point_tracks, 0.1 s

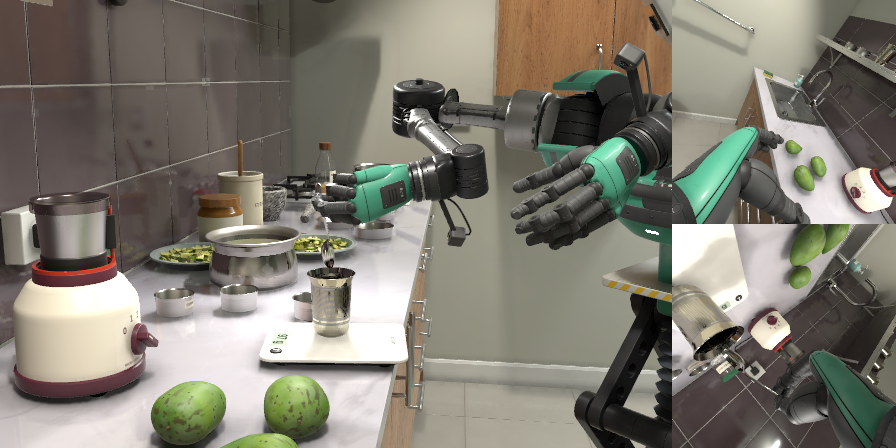R -18 -35 1157, -80 -9 59, -57 43 -70, 0, tips 15 40 124, 24 52 126, 7 52 125, -11 43 56, -22 42 51. L 216 -27 882, -86 38 33, 21 -33 92, 96, tips 15 12 123, 21 -106 124, 4 -106 125, -13 -107 122, -28 -104 102. Camera 1318, 0 -98 -19
0: (389.7, 205.9, 1.086)
1: (326.7, 197.2, 1.164)
2: (319.1, 202.7, 1.150)
3: (0.015, 0.040, 0.124)
4: (0.024, 0.052, 0.126)
5: (0.007, 0.052, 0.125)
6: (-0.011, 0.043, 0.056)
7: (-0.022, 0.042, 0.051)
10: (625.0, 156.8, 0.841)
11: (521.5, 184.9, 0.935)
12: (522.9, 215.4, 0.828)
13: (0.015, 0.012, 0.123)
14: (0.021, -0.106, 0.124)
15: (0.004, -0.106, 0.125)
16: (-0.013, -0.107, 0.122)
17: (-0.028, -0.104, 0.102)

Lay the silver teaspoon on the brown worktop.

0: (382.4, 187.2, 1.096)
1: (322.5, 189.2, 1.179)
2: (315.0, 194.8, 1.165)
3: (0.015, 0.056, 0.118)
4: (0.021, 0.043, 0.122)
5: (0.006, 0.044, 0.120)
7: (-0.021, 0.041, 0.051)
10: (625.3, 158.4, 0.842)
11: (521.9, 186.6, 0.936)
12: (523.4, 217.3, 0.829)
